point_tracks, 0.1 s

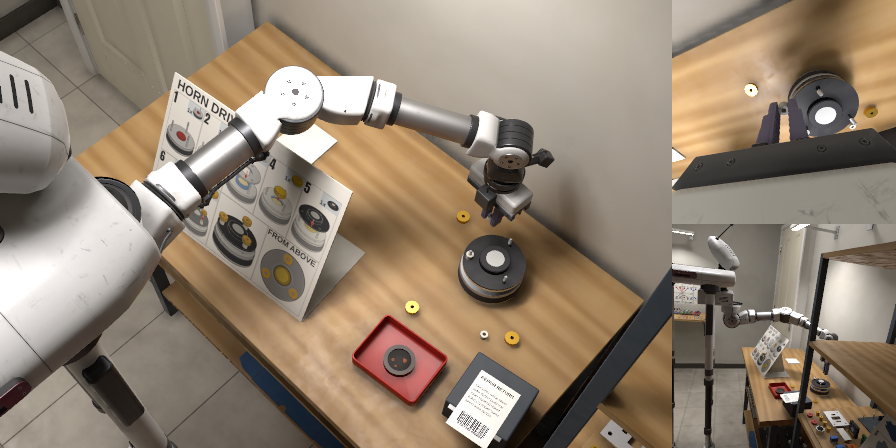R 289 -16 1512, 2 51 86, 63 66 -41, 13. Base. Camera 2195, -1 -52 -85
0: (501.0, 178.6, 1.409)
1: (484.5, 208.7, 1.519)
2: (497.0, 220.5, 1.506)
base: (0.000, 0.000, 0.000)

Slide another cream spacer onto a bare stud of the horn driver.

0: (520.8, 191.7, 1.387)
1: (502.6, 222.6, 1.496)
2: (515.3, 232.1, 1.485)
